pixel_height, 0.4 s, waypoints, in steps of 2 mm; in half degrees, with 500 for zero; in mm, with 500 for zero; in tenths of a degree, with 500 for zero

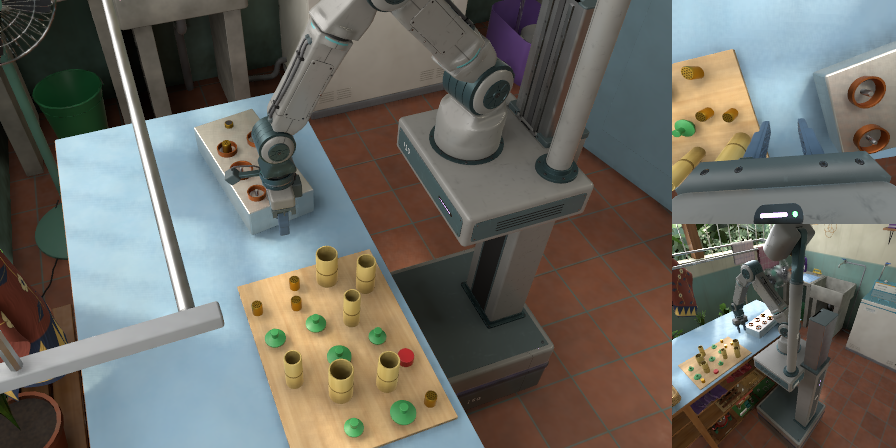R -112 998 920, 1 100 0, -24 0 97, 39. Base. Camera 1896, 0 74 67, 100 0 0

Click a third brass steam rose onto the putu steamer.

R292266435499503500500 B500500500
